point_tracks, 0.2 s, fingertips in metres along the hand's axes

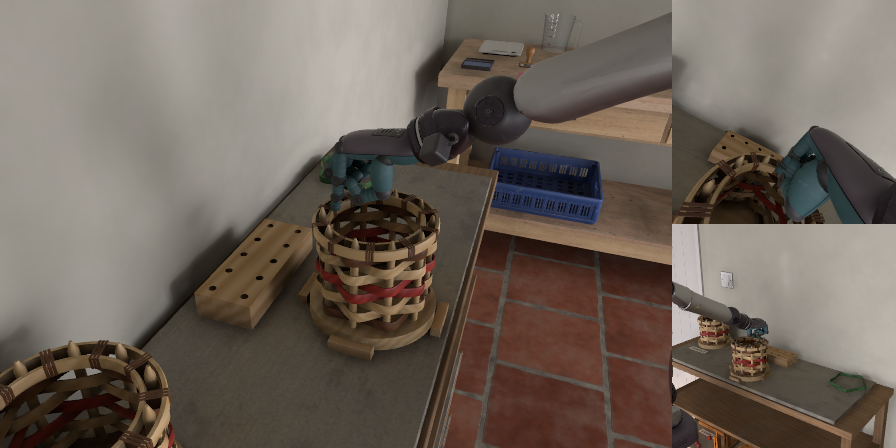R 6 -28 731, -37 75 55, -82 -54 18, 0, tips 21 44 80, 17 51 125, 6 44 75, -10 40 66, -22 39 60. Base. Camera 525, 1 -86 -52
0: (376.1, 127.1, 0.666)
1: (345.4, 206.3, 0.729)
2: (333.3, 198.4, 0.733)
3 thumb: (0.021, 0.044, 0.080)
4 index: (0.017, 0.051, 0.125)
5 middle: (0.006, 0.044, 0.075)
6 ring: (-0.010, 0.040, 0.066)
7 little: (-0.022, 0.039, 0.060)
base: (0.000, 0.000, 0.000)

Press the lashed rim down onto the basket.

0: (374.6, 128.9, 0.667)
1: (346.1, 208.7, 0.730)
2: (333.8, 201.1, 0.734)
4 index: (0.016, 0.054, 0.126)
5 middle: (0.007, 0.043, 0.074)
